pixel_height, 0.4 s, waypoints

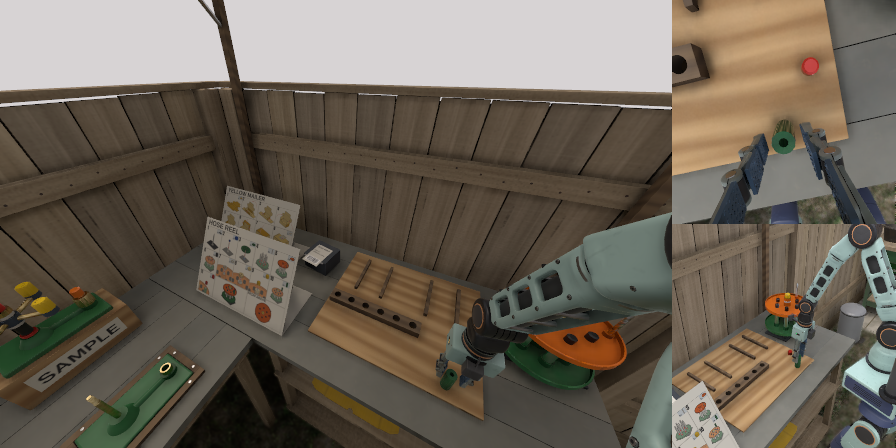R 302 651 255, 3 100 8, 91 0 -42, 44. Base. Camera 728, 0 57 82, 100 0 0

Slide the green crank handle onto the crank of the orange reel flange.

R450375066500500500500 B500500500
